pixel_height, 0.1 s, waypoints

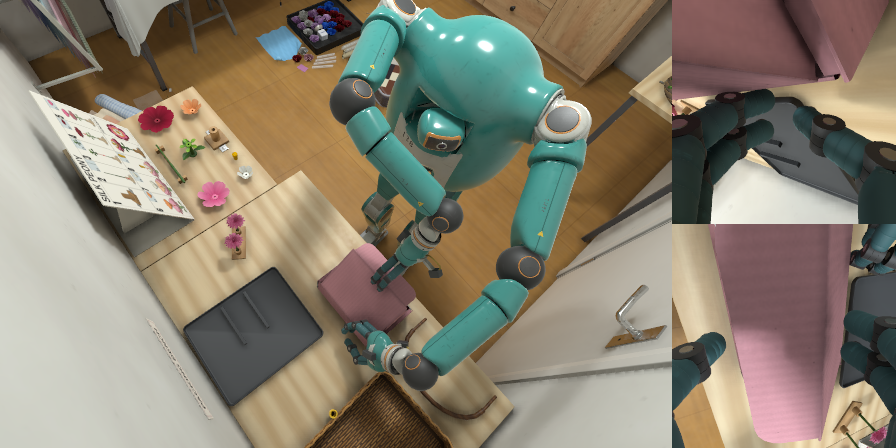R 194 894 289, -32 91 -26, -71 -41 -57, 78, tips 0 -48 145, 12 47 147, -12 47 147. L 100 985 154, -53 75 40, -1 47 -89, 12, tips 0 15 146, 12 -14 146, -12 -14 146. Base. Camera 1050, 6 90 43, 100 -7 0

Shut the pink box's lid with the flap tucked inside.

R389273160503499496495t500503500m500500500 L349336065500499500501t500500500i500500500m500500500 B500501500
